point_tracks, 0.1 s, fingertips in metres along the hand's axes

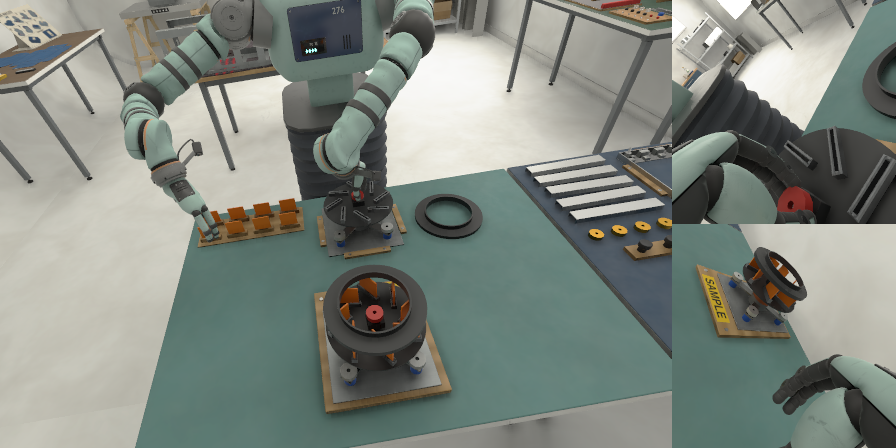R -269 10 731, 10 73 67, 60 50 -63, 42, tips 13 12 104, 20 66 105, 6 67 105. L 56 -76 865, 10 73 68, -25 68 -69, 19, tips 15 -23 104, 21 -53 104, 6 -56 105. Base. Camera 644, -10 -73 -67
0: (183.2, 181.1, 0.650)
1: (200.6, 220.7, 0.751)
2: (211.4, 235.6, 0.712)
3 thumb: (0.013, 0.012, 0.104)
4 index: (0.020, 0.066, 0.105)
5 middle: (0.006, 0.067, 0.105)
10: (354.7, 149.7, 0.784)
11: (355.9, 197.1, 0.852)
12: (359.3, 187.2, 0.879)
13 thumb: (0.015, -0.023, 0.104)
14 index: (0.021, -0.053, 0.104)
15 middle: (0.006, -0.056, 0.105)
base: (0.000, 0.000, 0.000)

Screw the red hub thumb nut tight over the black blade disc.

0: (182.9, 181.2, 0.651)
1: (200.3, 220.8, 0.751)
2: (211.1, 235.6, 0.712)
4 index: (0.020, 0.067, 0.105)
5 middle: (0.006, 0.066, 0.105)
10: (353.2, 149.7, 0.784)
11: (354.7, 194.9, 0.858)
12: (358.0, 189.2, 0.873)
13 thumb: (0.012, -0.051, 0.092)
14 index: (0.018, -0.040, 0.099)
15 middle: (0.005, -0.039, 0.098)
